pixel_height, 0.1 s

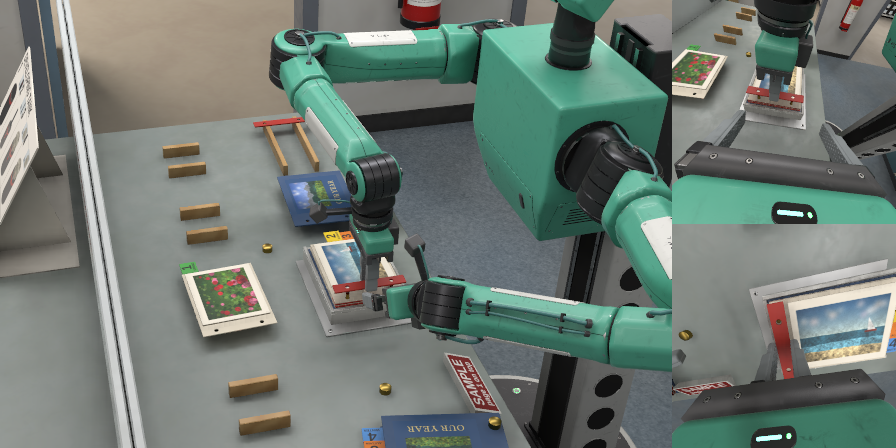R 89 1091 1423, 1 100 0, -26 0 97, 20. L 140 1047 1328, -23 54 81, 96 0 27, 110. Base. Camera 1170, 2 57 82, 100 -3 0

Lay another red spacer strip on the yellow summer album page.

R368279077500500500480 L401293124 B500500500
